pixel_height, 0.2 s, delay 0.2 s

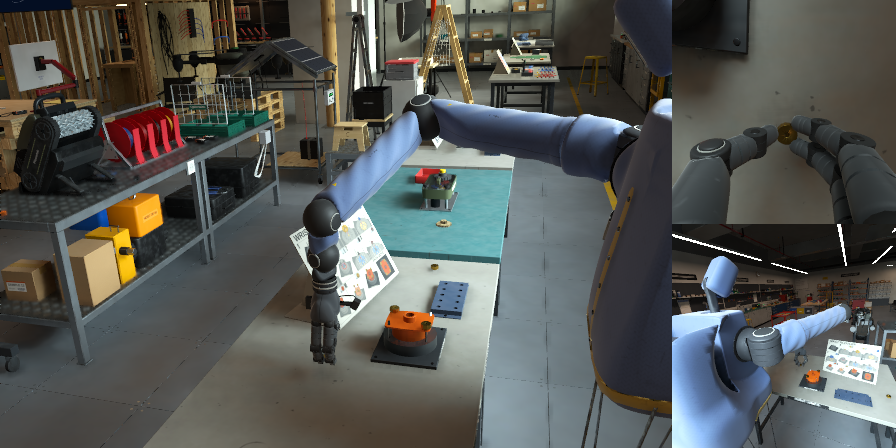R -58 820 1348, -1 100 1, -24 0 -97, 14, tips 0 -18 176, 15 18 178, -15 18 178. Base. Camera 871, -2 33 94, 100 5 0

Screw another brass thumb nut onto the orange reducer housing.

R328350056500498500486t500508497i500494497m500494497 B500500500
